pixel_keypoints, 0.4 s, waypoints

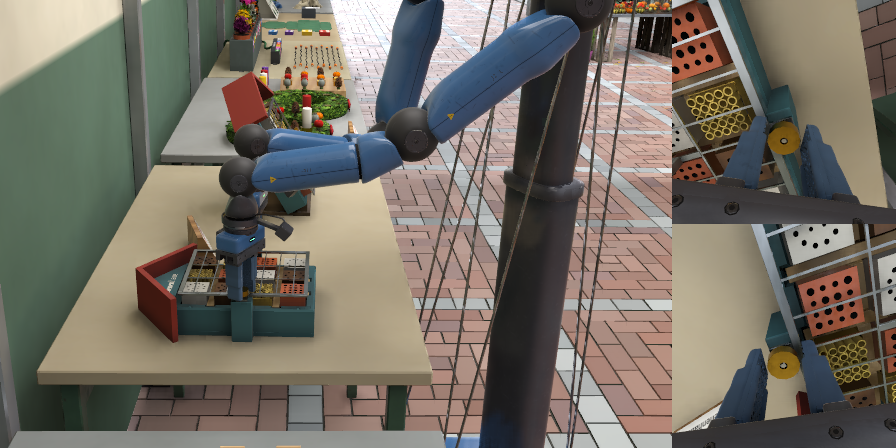R -181 38 1785, -3 93 36, -12 36 -93, 34. L -179 123 1563, -3 93 37, -47 31 -83, 34. Base. Camera 797, 2 -93 -36

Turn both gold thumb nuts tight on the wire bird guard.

R416447500409519496425530504 L404508500409604500401587501 B500500500
